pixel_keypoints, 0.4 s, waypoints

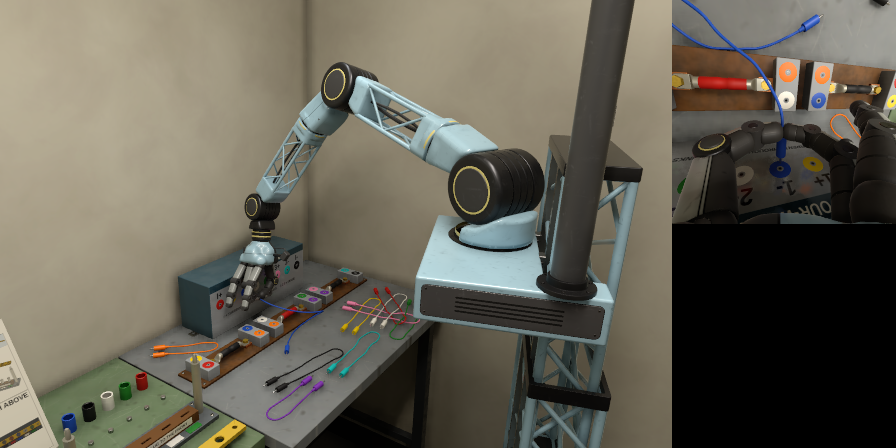R -234 225 1620, -5 100 5, -53 2 -85, 0, tips 0 -13 159, 30 95 176, 0 7 161, -30 95 176. Base. Camera 832, 1 -95 -32

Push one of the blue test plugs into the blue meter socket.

R422549503423607503418609503t500512493i500500500m500482488r500500500
